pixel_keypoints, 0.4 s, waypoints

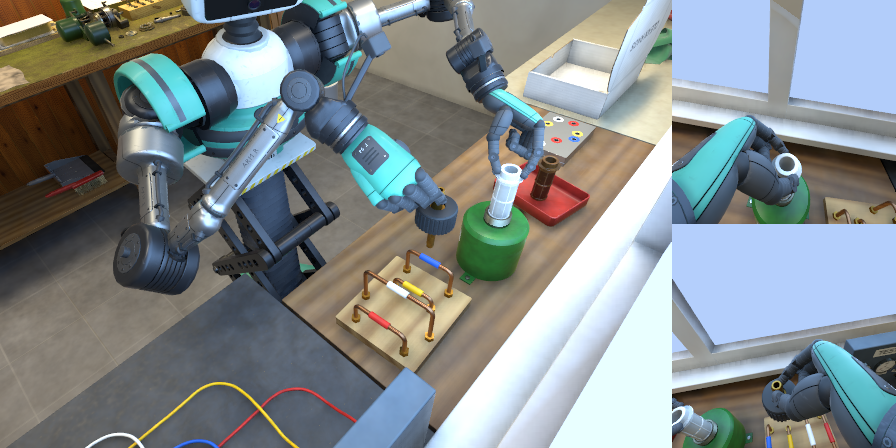R 136 -44 606, 67 35 65, 34 63 -69, 3, tips 15 35 124, 16 60 125, 7 45 62, -10 43 56, -22 42 51. L 298 -94 743, -16 98 7, -95 -18 27, 17, tips 15 -25 124, 15 -68 126, 6 -45 63, -10 -42 56, -22 -42 51. Base. Camera 1544, -6 -72 -69

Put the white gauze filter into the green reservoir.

R544391499593445497599456502t501515495i502485495m500500500r500500500l500500500 L683337530663437527675440532t501485496i502517496m500500500r500500500l500500501 B500500500
